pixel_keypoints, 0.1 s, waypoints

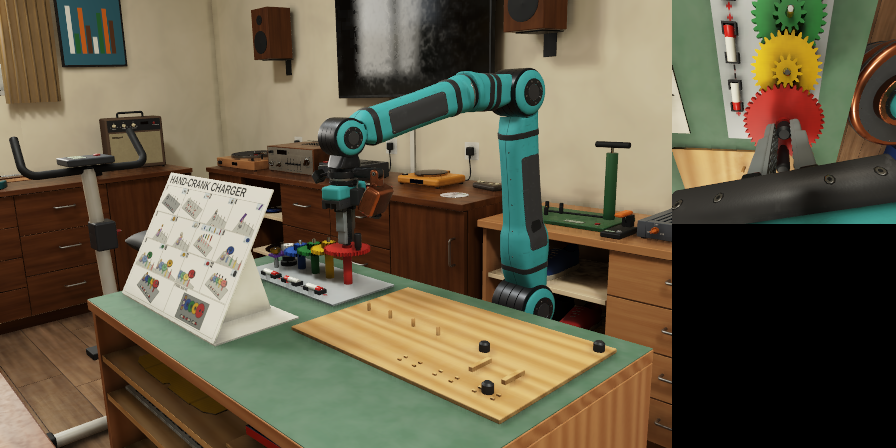R 23 30 1393, 4 98 21, 56 -20 80, 17. Camera 446, -4 -98 -22

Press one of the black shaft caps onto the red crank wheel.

R507439499504522497515515502
